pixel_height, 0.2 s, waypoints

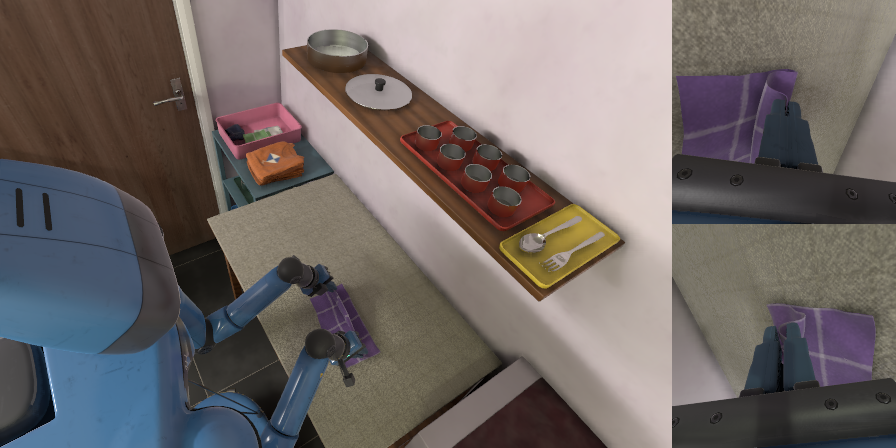R 153 1083 471, 56 78 28, -70 62 -35, 8. L 64 1082 686, 56 78 28, 70 -63 35, 2. Base. Camera 1147, 5 75 66, 100 -7 0

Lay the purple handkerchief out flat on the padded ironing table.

R353356044504500490496 L324291044505500491498 B500501500
